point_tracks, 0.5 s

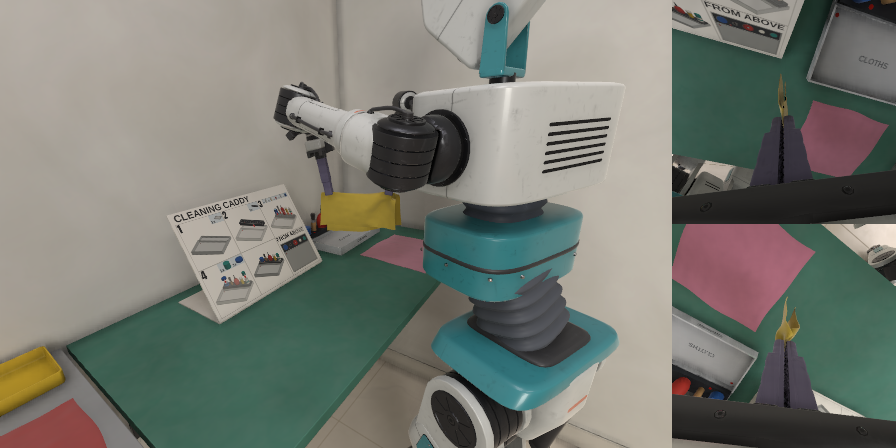R 165 -103 999, -12 93 34, -19 32 -93, 2. L -23 -106 1035, 22 94 27, 20 -32 93, 2. Base. Camera 480, -5 -95 -32
0: (395.5, 150.8, 0.958)
1: (388.3, 189.0, 1.010)
2: (388.0, 190.6, 0.989)
10: (319.4, 152.8, 1.002)
11: (328.7, 189.3, 1.045)
12: (327.2, 190.8, 1.024)
base: (0.000, 0.000, 0.000)

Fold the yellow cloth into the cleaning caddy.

0: (395.5, 150.8, 0.958)
1: (388.4, 189.0, 1.010)
2: (388.1, 190.6, 0.989)
10: (319.4, 152.8, 1.002)
11: (328.8, 189.2, 1.046)
12: (327.1, 190.9, 1.023)
base: (0.044, 0.000, 0.000)
